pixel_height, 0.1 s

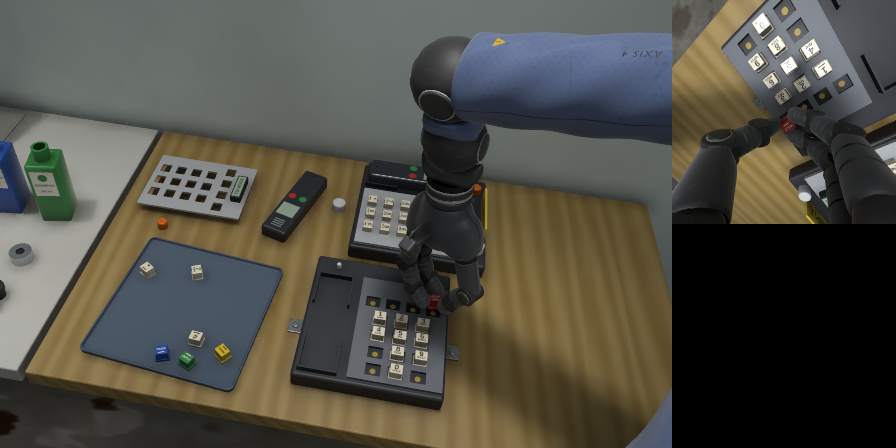R 190 732 586, 8 99 -10, -65 13 75, 8, tips 0 -16 177, 15 14 178, -15 15 178. Base. Camera 806, 4 71 70, 100 -6 0

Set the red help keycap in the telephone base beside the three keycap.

R438298067500501500492t500503499i500497499m500497499 B500500500
